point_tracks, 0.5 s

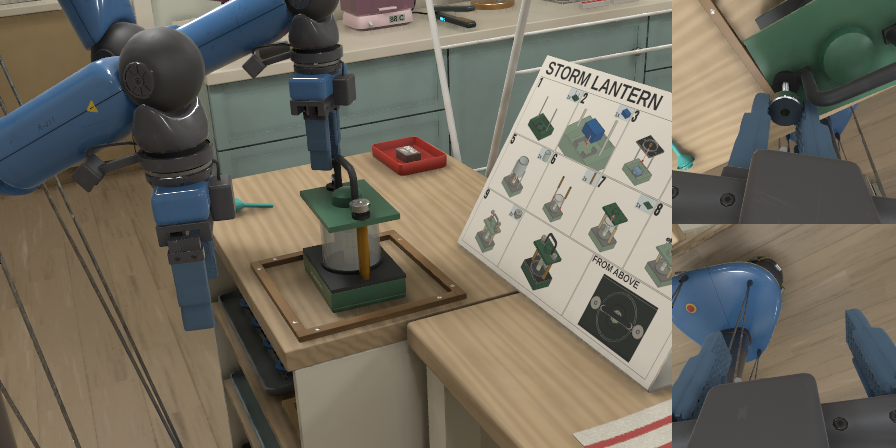R -135 67 817, 9 91 40, 10 39 -92, 94. L -14 -92 1131, 8 91 40, -35 40 -85, 24. Base. Camera 539, -8 -91 -40
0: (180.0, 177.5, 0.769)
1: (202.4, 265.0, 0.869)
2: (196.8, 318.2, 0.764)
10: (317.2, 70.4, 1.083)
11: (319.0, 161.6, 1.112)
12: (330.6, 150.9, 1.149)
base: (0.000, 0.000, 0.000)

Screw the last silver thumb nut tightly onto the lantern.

0: (180.1, 177.5, 0.769)
1: (202.4, 264.9, 0.869)
2: (196.8, 318.2, 0.765)
10: (319.0, 79.2, 1.086)
11: (322.3, 168.3, 1.121)
12: (331.2, 159.9, 1.149)
